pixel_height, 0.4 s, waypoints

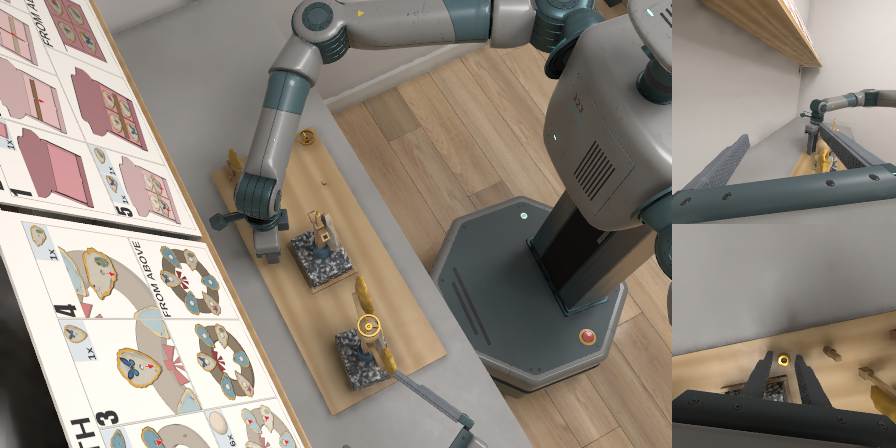R -155 1382 533, 0 100 0, -13 0 99, 40. L 45 1116 153, -79 7 61, 58 -23 78, 128. Base. Camera 1404, -1 92 39, 100 1 0

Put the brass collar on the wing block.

R271245034500500500460 L374414288 B500500500
